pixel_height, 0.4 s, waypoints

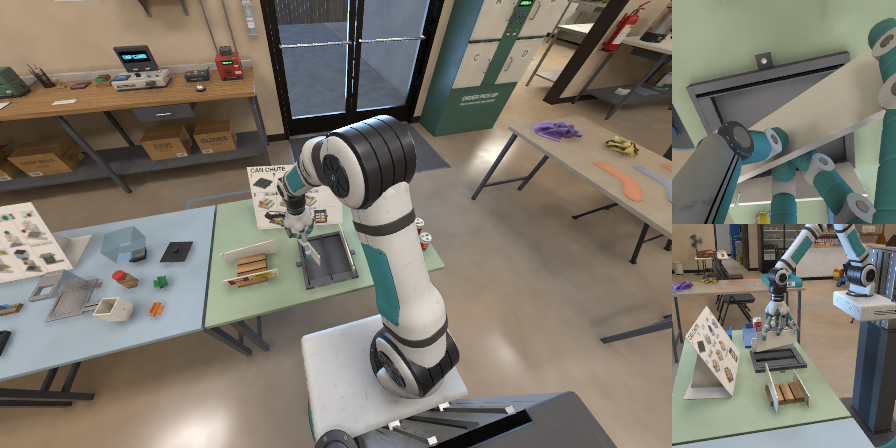R -132 694 514, -1 100 3, 78 -1 63, 1, tips 0 -9 146, 89 -29 145, 6 7 147, -5 7 147, -100 -32 140. Base. Camera 879, 0 77 63, 100 0 0

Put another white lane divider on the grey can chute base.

R322238142501543501505t500519487i500500500m488487489r513483486l499500500 B500500500
